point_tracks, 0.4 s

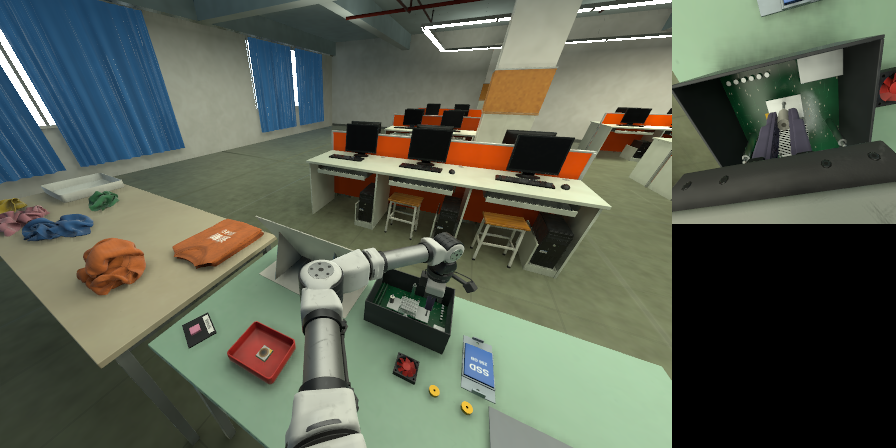R 299 256 717, 0 86 51, -46 45 -76, 14. Base. Camera 671, 0 -86 -51
0: (437.1, 275.0, 0.656)
1: (429.2, 299.2, 0.730)
2: (427.7, 306.8, 0.704)
base: (0.000, 0.000, 0.000)

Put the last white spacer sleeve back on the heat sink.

0: (436.6, 276.3, 0.659)
1: (428.8, 300.8, 0.730)
2: (427.5, 307.3, 0.709)
